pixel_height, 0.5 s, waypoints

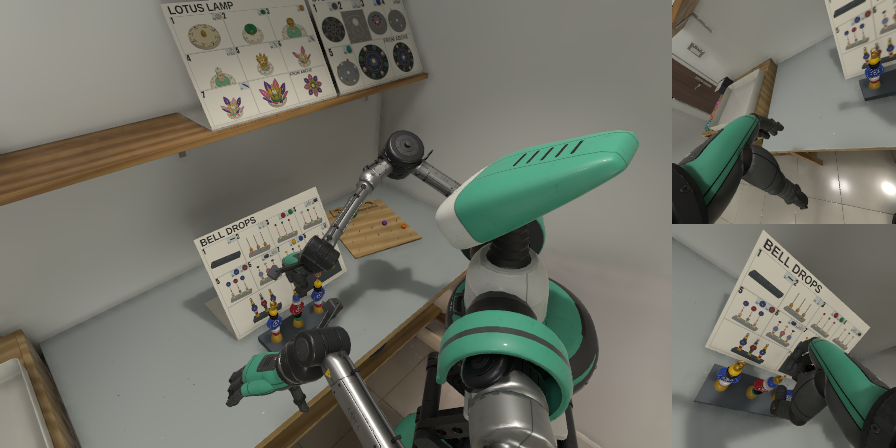R -103 712 752, -3 100 6, -51 -7 86, 13, tips 18 27 106, 17 67 107, 6 44 74, -10 40 66, -21 39 60. L -112 652 411, 1 100 -1, 95 -1 -32, 96, tips 15 12 123, 21 -106 124, 4 -106 125, -13 -107 122, -28 -104 102. Base. Camera 883, 0 56 83, 100 0 0

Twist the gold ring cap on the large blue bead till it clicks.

R294284170496433497501t500500500i500500500m500500500r500500500l501500500 L272396231
